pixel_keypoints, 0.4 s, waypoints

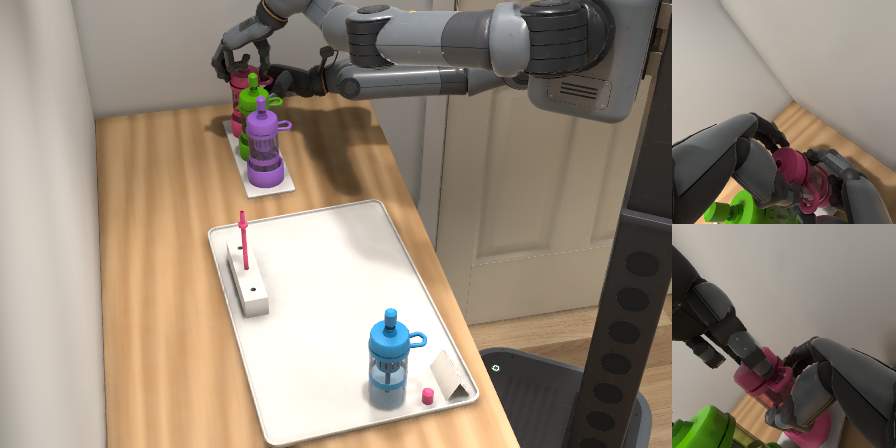R -181 -264 2031, -78 56 -28, -59 -51 62, 50, tips 17 12 124, 26 78 125, 6 78 124, -14 43 57. L -186 -309 1991, 0 77 64, 100 -3 4, 53, tips 17 -11 124, 27 -80 125, 6 -81 125, -13 -40 67. Camera 1183, 0 -77 -64

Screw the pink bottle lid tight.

R458264500419318502405301498t503530495i500485497m500484496r500500500 L405193501421276496396269505t500492500i500504500m500504499r500500499
